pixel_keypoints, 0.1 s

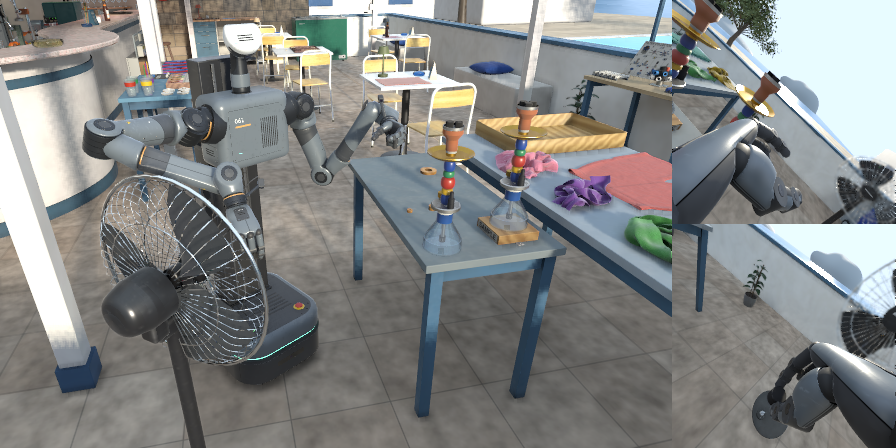R -222 78 1310, 9 87 49, 41 42 -81, 9, tips 17 28 124, 25 62 125, 6 45 65, -13 42 58. L 154 -279 1552, -60 52 -61, -79 -27 55, 28, tips 16 -16 124, 26 -77 125, 6 -43 75, -13 -40 67. Base. Camera 1492, -1 -89 -45

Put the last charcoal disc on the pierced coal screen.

R412483500418537497420542503t502508499i499492498m500500500r500500500 L564351501539369502553374499t500500500i500500500m500500500r500500500 B513501571
